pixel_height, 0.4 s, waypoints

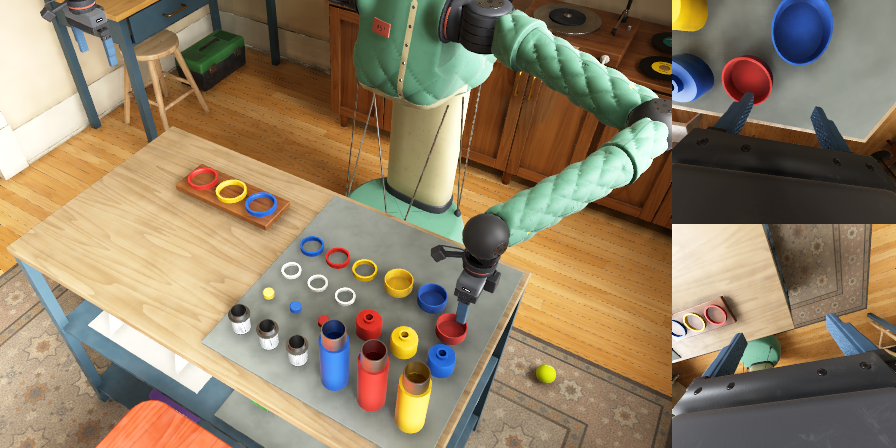R -621 751 1376, 0 100 0, -80 0 60, 110. L 277 1017 772, 0 100 0, 53 0 85, 80. Base. Camera 1080, -1 71 71, 100 1 0

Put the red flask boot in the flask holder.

R097053328500500500500 L455312073500521500500 B500500500
